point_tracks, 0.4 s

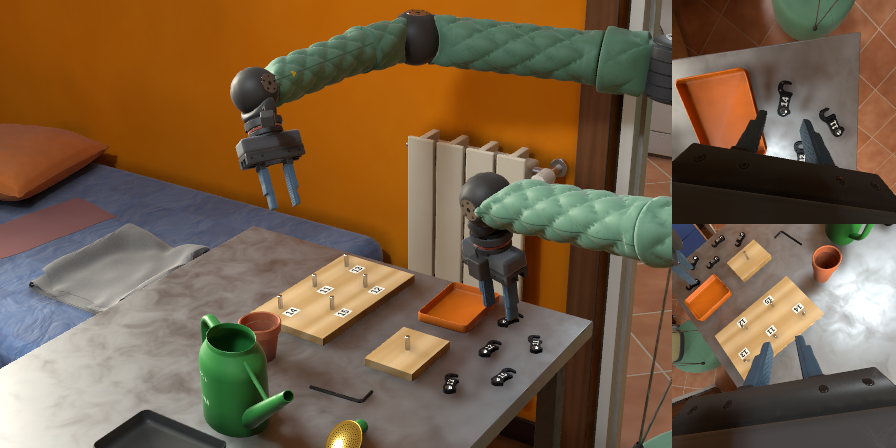R -93 -41 1996, 26 96 -13, -91 19 -37, 32. L 278 138 1897, 17 85 49, 56 33 -76, 48. Camera 961, -3 -91 -41
0: (266.0, 136.3, 2.012)
1: (296.4, 197.3, 2.005)
2: (269.3, 202.7, 1.986)
10: (491.8, 244.7, 1.837)
11: (512.7, 312.1, 1.871)
12: (486.1, 296.8, 1.922)

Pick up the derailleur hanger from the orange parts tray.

10: (491.5, 246.4, 1.839)
11: (510.2, 312.3, 1.877)
12: (488.3, 299.7, 1.920)
